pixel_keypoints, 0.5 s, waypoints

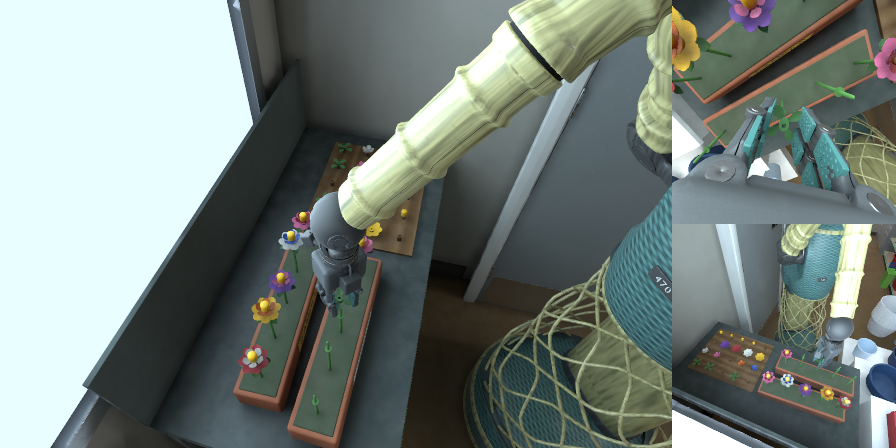R 6 140 781, 1 63 78, 87 -38 30, 32. Base. Camera 912, -2 -63 -78

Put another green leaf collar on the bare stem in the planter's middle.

R504569512494626512514610510 B500500500
